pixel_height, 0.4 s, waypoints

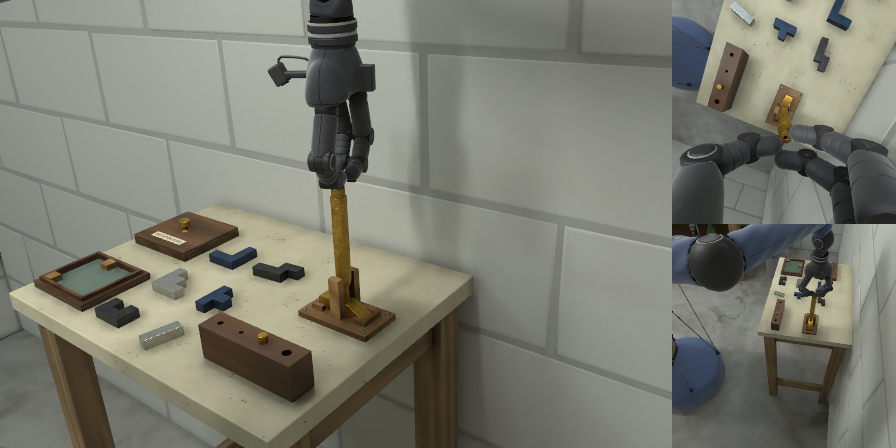R -13 300 825, -1 100 1, 34 -1 94, 0, tips 0 -14 159, 15 16 162, -15 0 155. Camera 509, -3 40 92, 100 7 0

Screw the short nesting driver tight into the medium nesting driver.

R341181207500465500504t500497500i500502500m500502500
